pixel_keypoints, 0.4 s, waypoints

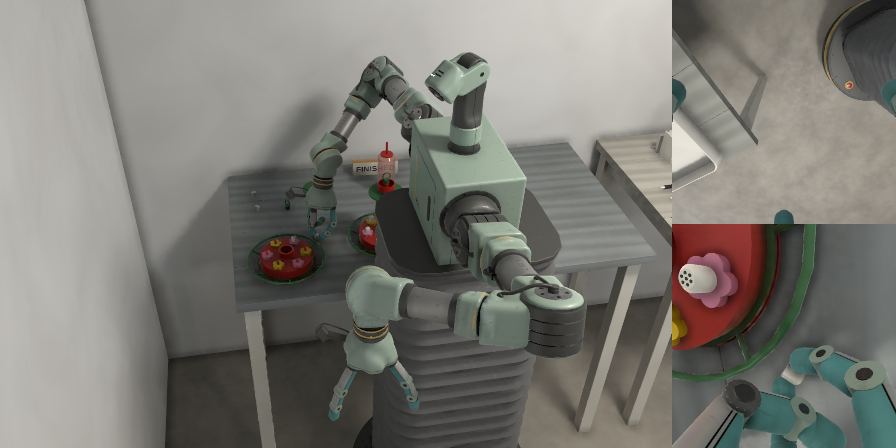R -58 30 2135, -13 92 37, 46 -27 85, 23, tips 0 29 101, 12 7 147, -14 8 147. L 61 298 1310, 2 79 61, -15 -60 79, 142, tips 0 82 147, 71 -41 147, -71 -41 147. Base. Camera 1352, -2 -79 -61

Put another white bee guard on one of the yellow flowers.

R470453491471504512477496502t500500501i497500499m503500499 L533676500 B500500500
